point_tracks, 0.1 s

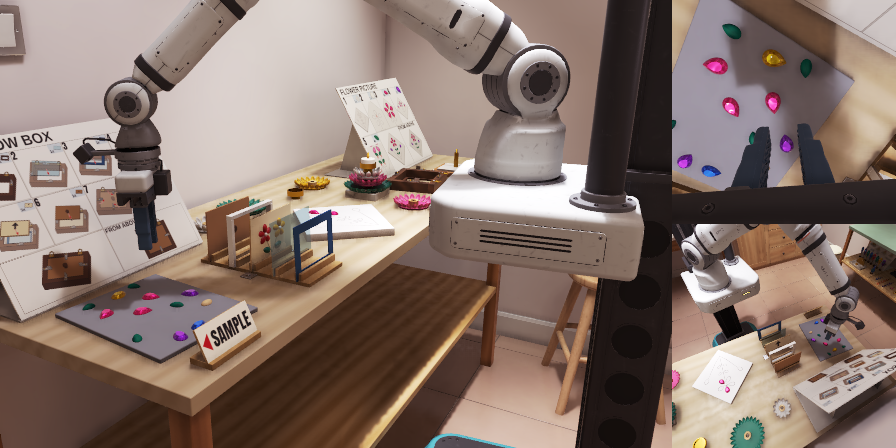R -309 25 1017, 2 95 31, -2 -31 95, 23. Base. Camera 1200, 0 -95 -31
0: (138.4, 166.6, 0.980)
1: (143.3, 242.5, 0.997)
2: (150.2, 233.9, 1.037)
base: (0.000, 0.000, 0.000)

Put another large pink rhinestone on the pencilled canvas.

0: (133.5, 192.5, 0.981)
1: (137.6, 268.0, 0.997)
2: (145.0, 258.5, 1.038)
